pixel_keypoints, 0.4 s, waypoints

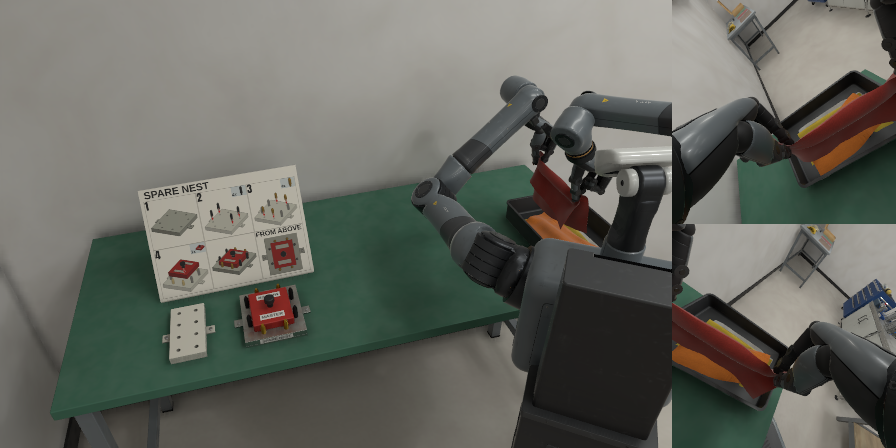R 610 -72 1311, -4 81 58, 97 -9 21, 0, tips 15 33 124, 23 46 123, 6 44 66, -13 42 59. L 565 -177 1464, -4 84 54, -97 9 -22, 0, tips 13 -41 124, 24 -52 125, 6 -45 63, -14 -43 56. Base. Camera 1778, -6 -82 -58

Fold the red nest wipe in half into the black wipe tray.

R759399506738462504745462505t503511497i499495498m500500500r500500500 L711351508695411506702411507t505486495i499515494m500500500r500500500 B500500500
